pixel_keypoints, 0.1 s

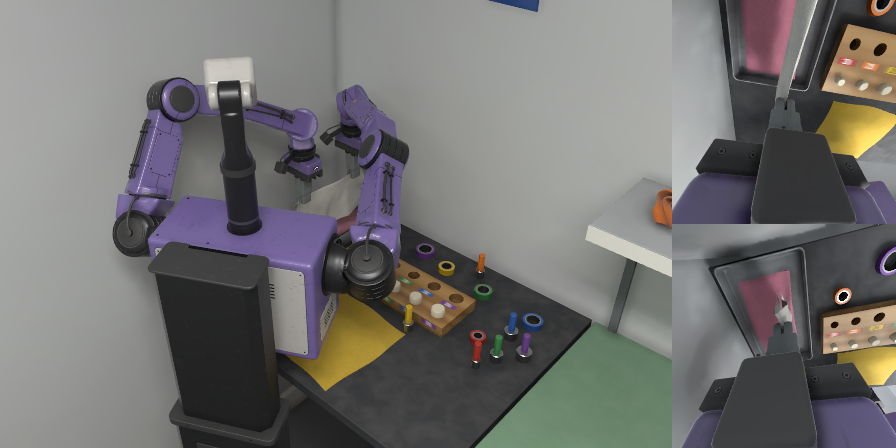R 48 -143 1927, 2 82 57, 71 39 -59, 2. L -83 -70 1824, 1 82 57, 71 40 -58, 2. Base. Camera 1159, -2 -82 -57

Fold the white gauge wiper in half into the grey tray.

R516363500514419499517422502 L466399500469460502466456499 B500500500
